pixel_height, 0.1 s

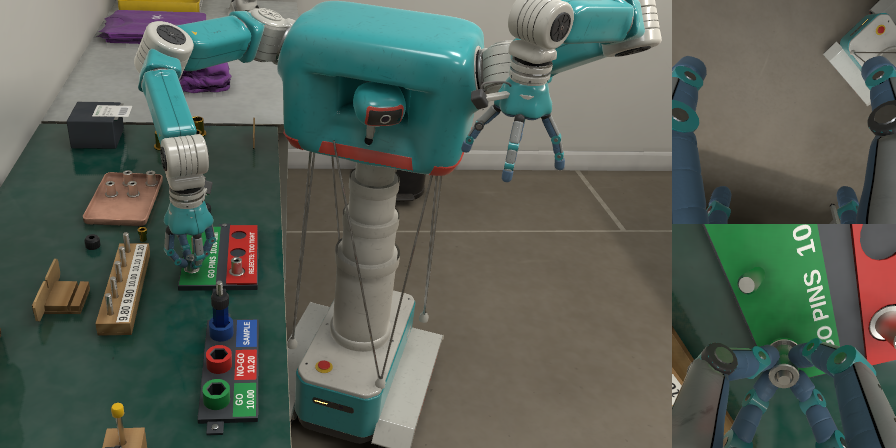R -226 776 1076, 0 100 0, 54 0 -84, 14, tips 0 -14 122, 14 0 122, 0 13 122, -13 0 122. L 307 499 1014, 0 100 0, -95 0 31, 126, tips 0 73 123, 73 0 123, 0 -73 123, -73 0 123. Base. Camera 820, 3 54 84, 100 -5 0

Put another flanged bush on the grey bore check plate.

R190262036500500500486t500514491i477499485m501479487r522499486 L511153321500500500500 B500500500
